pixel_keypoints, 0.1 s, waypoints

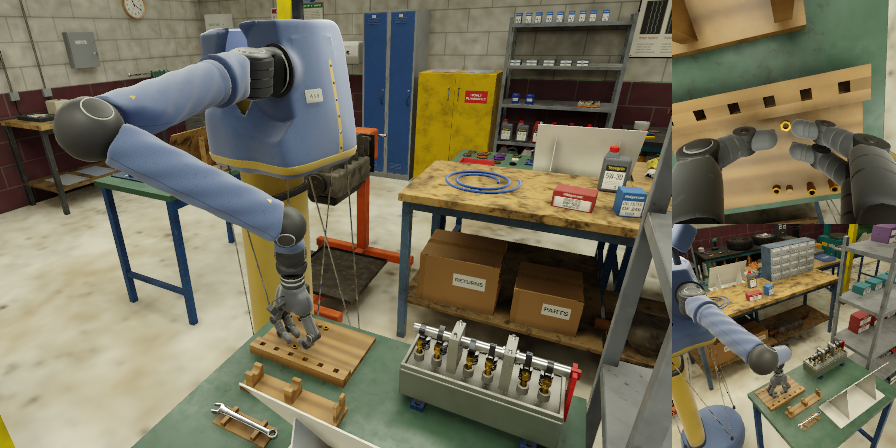R -103 311 1140, 2 92 40, -73 -26 63, 14, tips 0 -19 159, 15 17 160, -15 17 160. Camera 763, -2 -91 -41

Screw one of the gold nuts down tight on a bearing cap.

R458620504466681502455671506t500500500i500500500m500500500
